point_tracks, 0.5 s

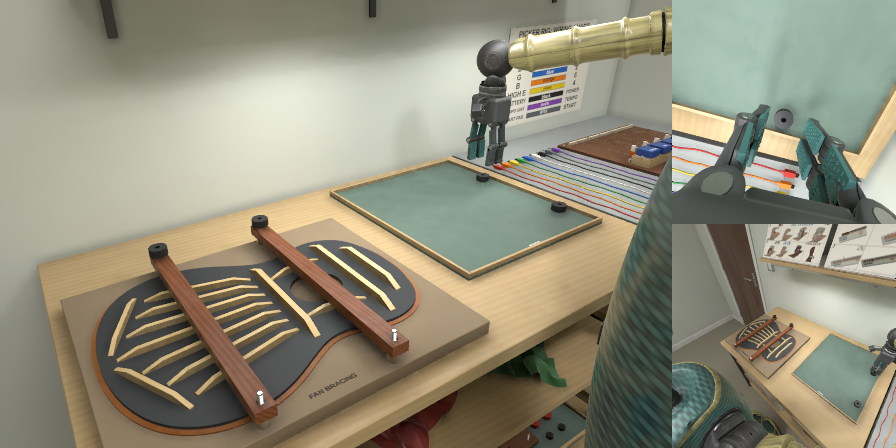R 376 -175 1281, 2 90 44, -54 -36 76, 47. Base. Camera 501, -2 -89 -45
0: (489.6, 105.9, 1.228)
1: (494.4, 157.0, 1.255)
2: (474.1, 150.2, 1.306)
base: (0.000, 0.000, 0.000)

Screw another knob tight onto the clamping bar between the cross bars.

0: (489.4, 109.3, 1.232)
1: (494.3, 160.1, 1.259)
2: (474.2, 153.1, 1.310)
